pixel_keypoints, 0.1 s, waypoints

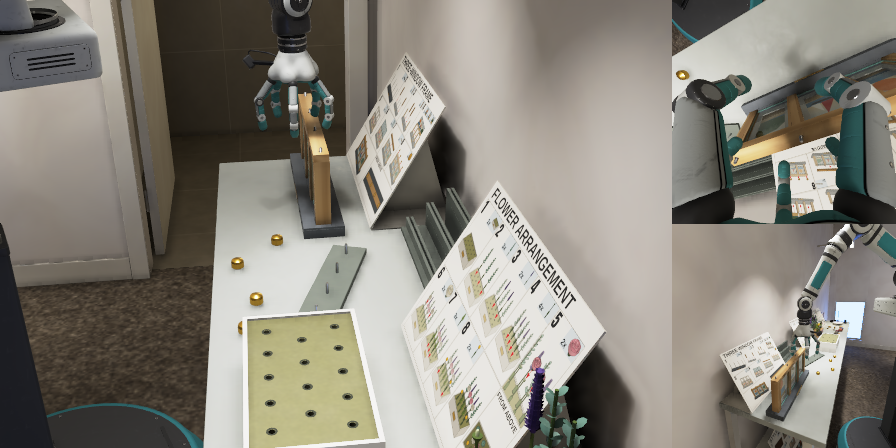R -85 -221 1697, 2 89 45, 95 -16 28, 119, tips 0 -70 147, 64 -21 147, 39 54 147, -39 54 147, -63 -21 147. Base. Camera 784, -2 -89 -45

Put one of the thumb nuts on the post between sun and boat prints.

R445271473420363471475348476t500507500i489503500m494491500r506491500l511504500 B500500500
